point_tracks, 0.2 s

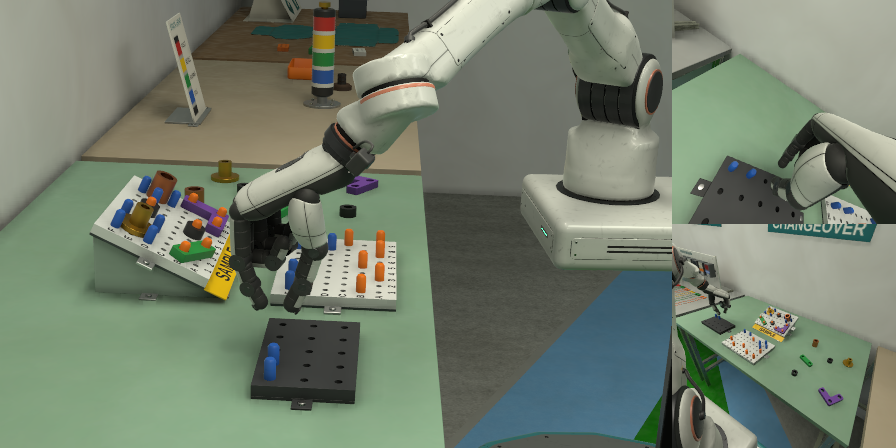R -73 87 1355, -2 95 32, -97 -10 21, 7, tips 21 46 176, 22 87 178, 9 62 106, -14 57 93, -30 55 84. Camera 591, 3 -95 -31
0: (275.2, 200.4, 1.316)
1: (285.6, 296.1, 1.352)
2: (264.1, 293.7, 1.358)
3: (0.021, 0.046, 0.176)
4: (0.022, 0.087, 0.178)
5: (0.009, 0.062, 0.106)
6: (-0.014, 0.057, 0.093)
7: (-0.030, 0.055, 0.084)

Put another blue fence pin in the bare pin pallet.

0: (273.1, 217.8, 1.292)
1: (283.6, 315.0, 1.327)
2: (261.0, 312.8, 1.332)
3: (0.021, 0.046, 0.177)
4: (0.022, 0.086, 0.178)
7: (-0.029, 0.055, 0.084)
